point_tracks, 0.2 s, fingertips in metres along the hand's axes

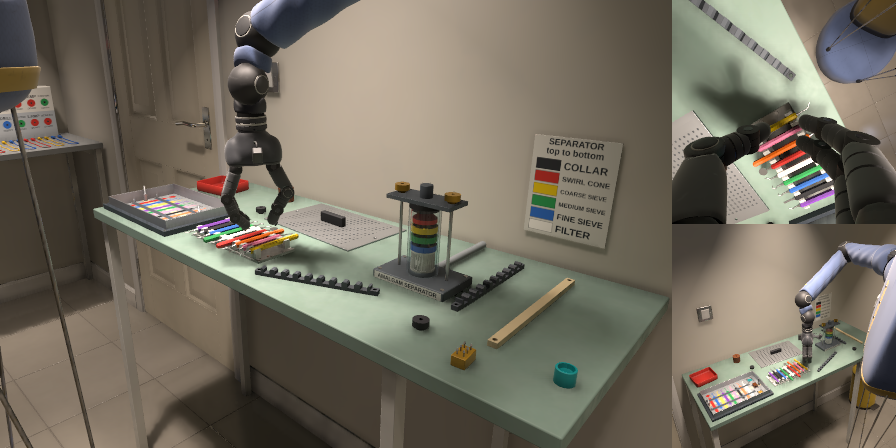R -159 -15 1055, 2 95 32, -98 8 -17, 34, tips 0 -29 176, 15 28 178, -15 28 178. Base. Camera 1267, 0 -95 -32
0: (253.1, 158.1, 1.017)
1: (270.7, 214.8, 1.060)
2: (244.0, 216.9, 1.050)
3 thumb: (0.000, -0.029, 0.176)
4 index: (0.015, 0.028, 0.178)
5 middle: (-0.015, 0.028, 0.178)
base: (0.000, 0.000, 0.000)

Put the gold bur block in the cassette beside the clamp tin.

0: (269.2, 163.1, 0.971)
1: (287.5, 222.5, 1.011)
2: (259.5, 224.1, 1.007)
3 thumb: (0.000, -0.028, 0.176)
5 middle: (-0.015, 0.027, 0.178)
